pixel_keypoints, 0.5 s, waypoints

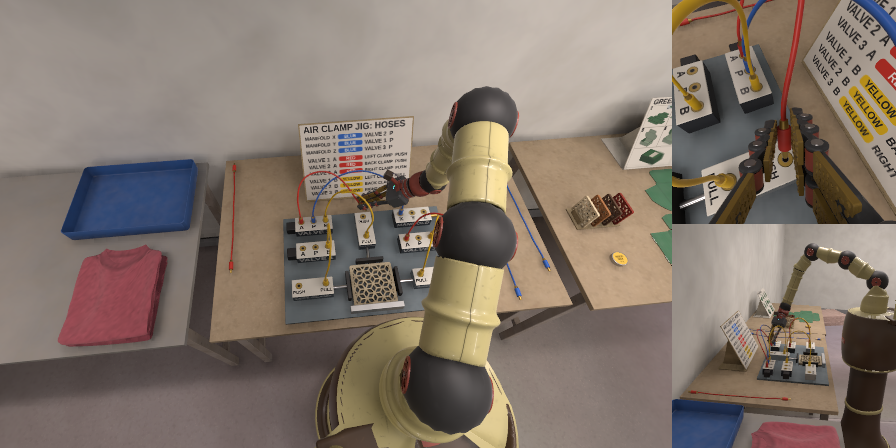R 99 -75 1170, -71 21 67, 23 -83 51, 15. Base. Camera 1108, 0 -51 -86

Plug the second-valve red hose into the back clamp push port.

R548458517521474519522468513 B500500500
